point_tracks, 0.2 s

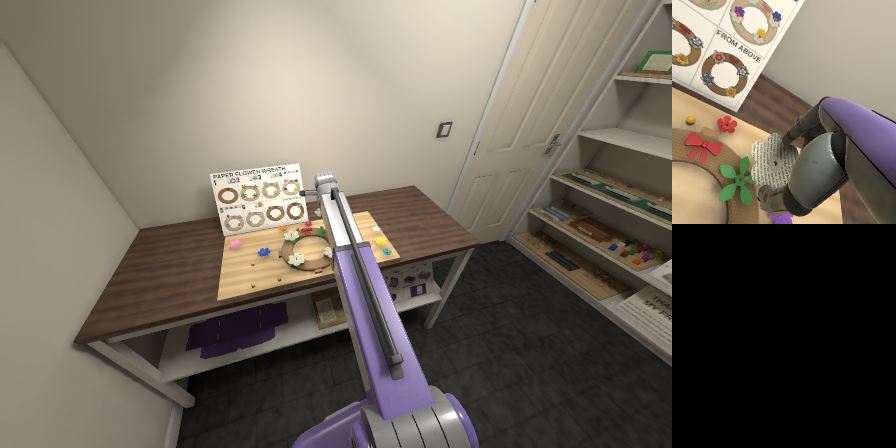R -59 -59 998, 0 78 62, -6 -62 78, 31, tips 15 11 122, 15 78 123, 7 35 83, -9 31 76, -18 32 68. Base. Camera 735, 0 -78 -62
0: (320.7, 185.8, 0.923)
1: (321.7, 213.0, 0.978)
2: (321.6, 206.4, 1.018)
3: (0.015, 0.011, 0.122)
4: (0.015, 0.078, 0.123)
5: (0.007, 0.035, 0.083)
6: (-0.009, 0.031, 0.076)
7: (-0.018, 0.032, 0.068)
base: (0.000, 0.000, 0.000)

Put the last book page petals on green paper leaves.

0: (320.8, 186.8, 0.926)
1: (321.8, 213.7, 0.983)
2: (321.7, 207.5, 1.020)
3: (0.015, 0.012, 0.122)
4: (0.015, 0.075, 0.123)
6: (-0.009, 0.031, 0.075)
7: (-0.017, 0.032, 0.069)
